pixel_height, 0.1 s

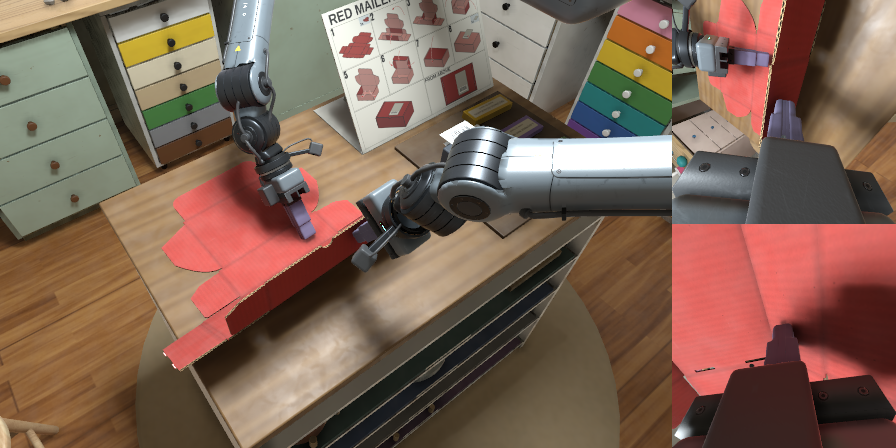R -57 771 610, 42 76 -50, -48 65 58, 0. L 45 623 490, -36 83 42, 54 55 -63, 0. Base. Camera 787, 0 78 63, 100 0 0

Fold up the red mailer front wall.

R306232009501500501501 L349208186498501499501 B500500500
